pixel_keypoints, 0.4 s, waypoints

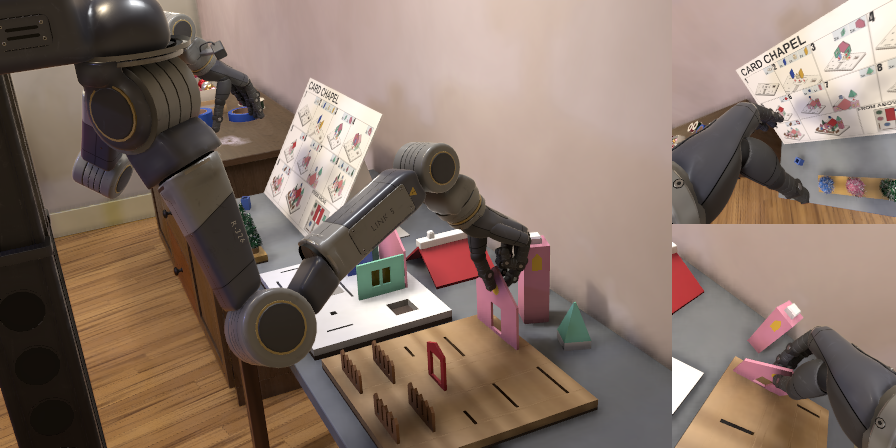R 239 84 1153, 9 91 39, 93 -22 29, 0, tips 15 38 125, 24 53 125, 6 54 125, -10 40 60, -21 39 54. L -208 -221 1641, 9 92 39, -69 34 -64, 96, tips 15 12 123, 21 -106 124, 4 -106 125, -13 -107 122, -28 -104 102. Base. Camera 635, -9 -92 -39

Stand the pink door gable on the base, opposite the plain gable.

R657451493653565494662562493t501507498i499496499m500497499r500500499l500501498 L394259500380354501422333500 B500500500
